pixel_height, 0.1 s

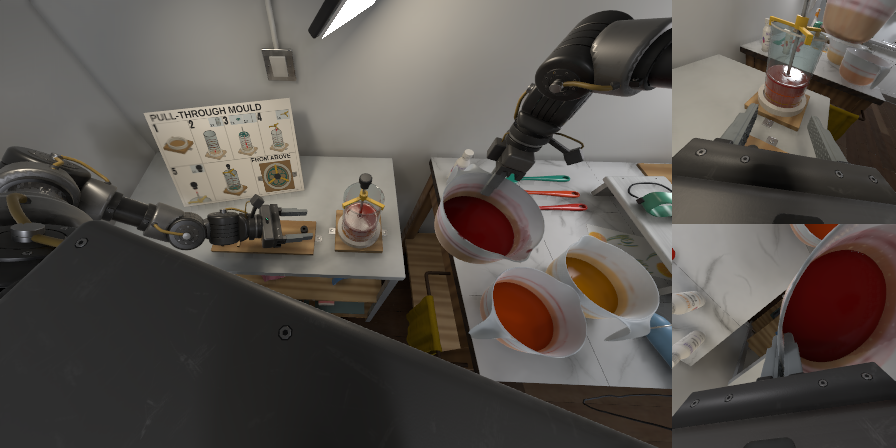R 357 450 366, -9 99 -14, -42 -17 -89, 4. L -86 589 352, 92 31 24, 25 0 -97, 70. Base. Head 21 59. Camera 703, 0 86 51, 100 0 0

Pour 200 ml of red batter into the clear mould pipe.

R491189258498481502496 L304223115500500500500 B500500500 E500499
